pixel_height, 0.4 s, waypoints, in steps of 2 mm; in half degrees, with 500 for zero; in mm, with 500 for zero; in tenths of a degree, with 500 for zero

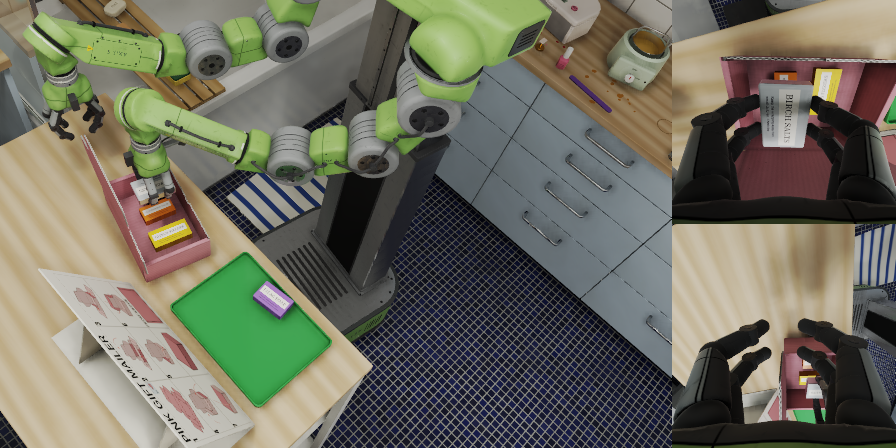R -398 1139 907, 1 100 0, 85 -1 52, 31, tips 18 -23 146, 18 23 146, -18 24 147, -18 -24 146. L -227 1200 807, 1 100 0, 52 0 -86, 50, tips 18 34 147, 18 -32 147, -18 -33 147, -18 33 147. Base. Camera 2157, 13 84 52, 99 -15 0

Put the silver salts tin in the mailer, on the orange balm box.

R078125509500500500499t500501500i500500500m500499500r500501499 L154191466500500501485t500489498i500515497m500516497r500483497
